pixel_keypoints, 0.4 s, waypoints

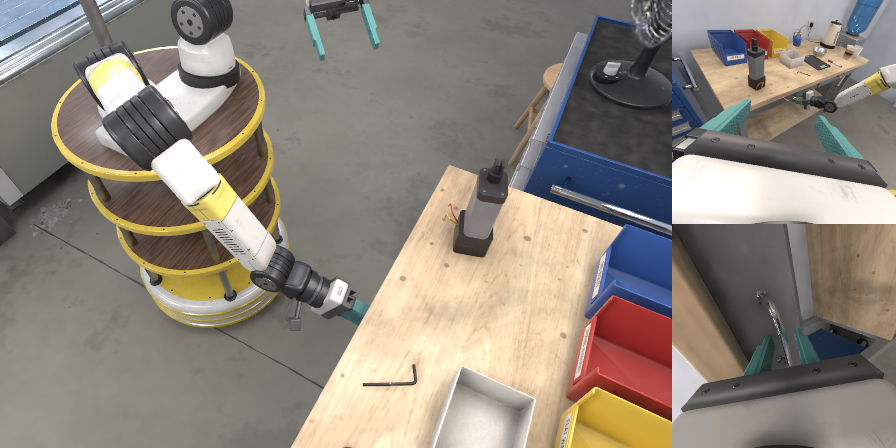R 96 215 950, 85 48 20, -40 37 84, 36. L 27 -380 959, 28 95 -16, -96 25 -15, 110. Camera 1676, 0 -62 -79

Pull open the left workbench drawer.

R496610499546647516542649484 L496164500482244500540227500
